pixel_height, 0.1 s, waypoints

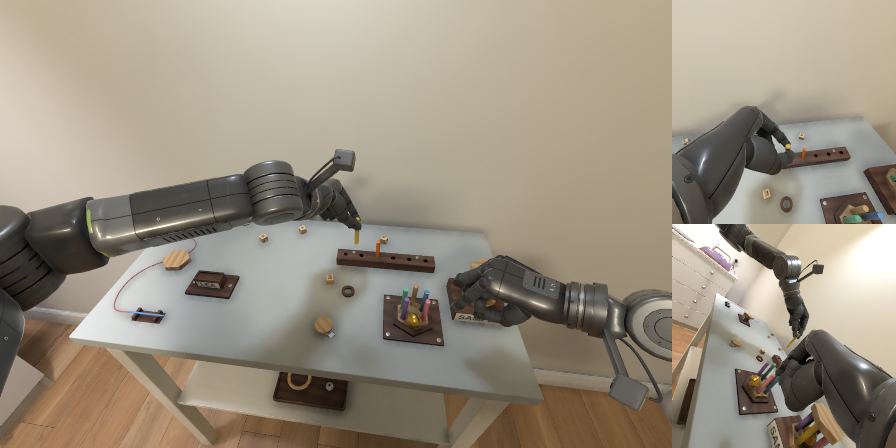R 184 407 283, -48 82 32, -69 -58 44, 0, tips 21 44 80, 17 47 124, 6 44 74, -9 33 67, -22 38 60. L 30 373 453, 57 82 7, 5 5 -100, 0, tips 15 -36 124, 16 -55 126, 7 -44 67, -9 -41 60, -21 -40 54. Base. Head 8 31. Camera 526, -1 64 77, 100 2 0

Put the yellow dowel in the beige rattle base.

R457304118500500500500t500500500i500500500m500500501r499500500l500500500 L376240158500511500501t501493498i501507498m500500500r500500500l500500500 B500500500 E497497
